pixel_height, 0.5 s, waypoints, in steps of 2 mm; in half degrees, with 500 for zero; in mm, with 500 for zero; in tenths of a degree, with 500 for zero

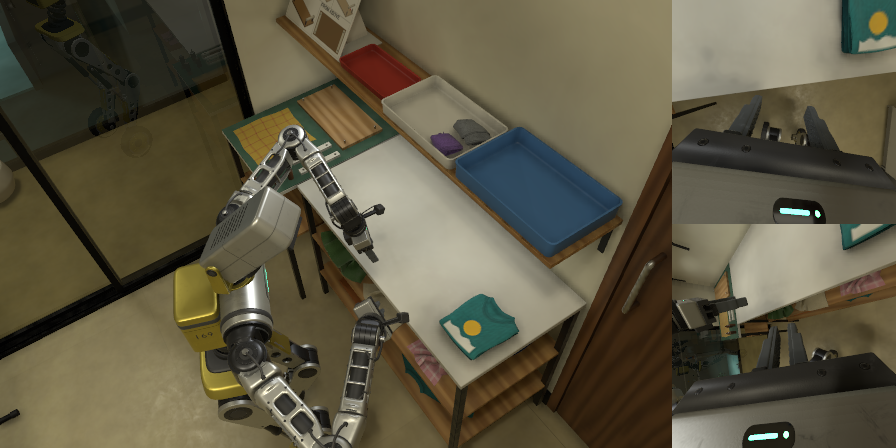R -24 1310 809, 14 64 76, 46 64 -62, 12. L -35 1339 1033, 31 95 6, 19 0 -98, 60. Base. Camera 2331, -8 76 65, 99 11 0

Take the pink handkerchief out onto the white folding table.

R384327495436486482500 L370249496500500500500 B501500500
